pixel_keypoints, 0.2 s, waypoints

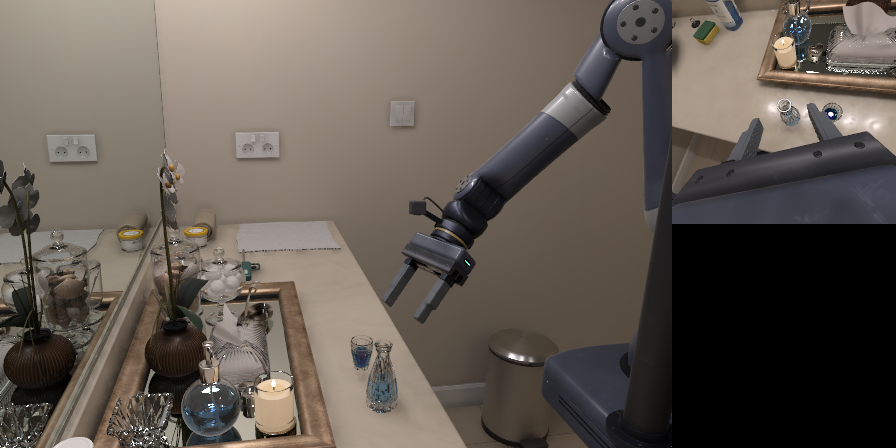R 112 132 901, -58 79 -18, -57 -23 79, 66. Camera 1363, 1 -96 -28

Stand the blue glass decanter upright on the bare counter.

R610520498589624499553597499
